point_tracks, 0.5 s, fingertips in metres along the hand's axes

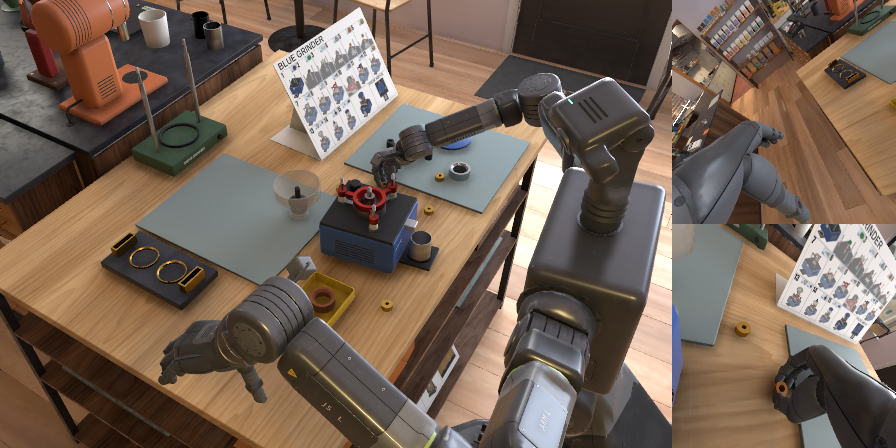R 133 -108 1775, 3 74 68, -50 -58 65, 12, tips 16 34 123, 24 61 125, 6 61 124, -10 40 62, -21 39 56. L -152 204 865, 2 73 68, 90 29 -34, 96, tips 15 12 123, 21 -106 124, 4 -106 125, -13 -107 122, -28 -104 102. Base. Camera 1142, -2 -73 -68
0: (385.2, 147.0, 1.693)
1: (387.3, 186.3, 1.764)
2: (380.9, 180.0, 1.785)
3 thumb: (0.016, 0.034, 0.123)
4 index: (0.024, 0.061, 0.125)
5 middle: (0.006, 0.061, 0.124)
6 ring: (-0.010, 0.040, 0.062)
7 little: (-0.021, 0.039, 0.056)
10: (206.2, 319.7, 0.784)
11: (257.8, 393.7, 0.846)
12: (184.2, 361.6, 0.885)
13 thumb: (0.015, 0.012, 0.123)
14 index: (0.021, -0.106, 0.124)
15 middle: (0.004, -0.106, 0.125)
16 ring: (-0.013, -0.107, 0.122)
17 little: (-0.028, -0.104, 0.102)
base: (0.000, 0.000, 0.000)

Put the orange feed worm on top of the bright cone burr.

0: (384.3, 135.9, 1.648)
1: (385.3, 175.4, 1.722)
2: (380.9, 171.6, 1.735)
3 thumb: (0.017, 0.047, 0.119)
4 index: (0.023, 0.054, 0.123)
5 middle: (0.006, 0.054, 0.122)
6 ring: (-0.010, 0.041, 0.057)
7 little: (-0.021, 0.041, 0.052)
10: (206.1, 319.6, 0.784)
11: (257.7, 393.5, 0.846)
12: (184.2, 361.5, 0.885)
